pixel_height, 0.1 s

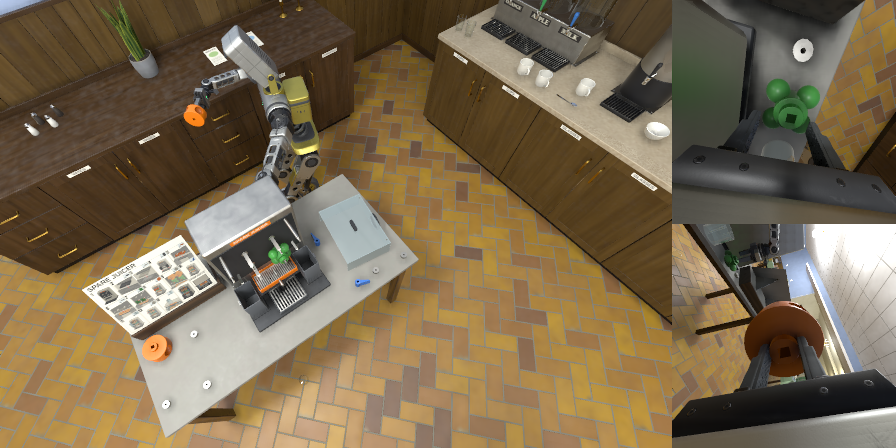R -854 1275 1475, -7 0 -100, 0 -100 0, 37. L -610 1477 748, 0 100 0, -58 0 81, 64. Base. Camera 1574, -5 87 49, 100 6 0

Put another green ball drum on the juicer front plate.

R197109300499500500463 L231239090500499500500 B500500500
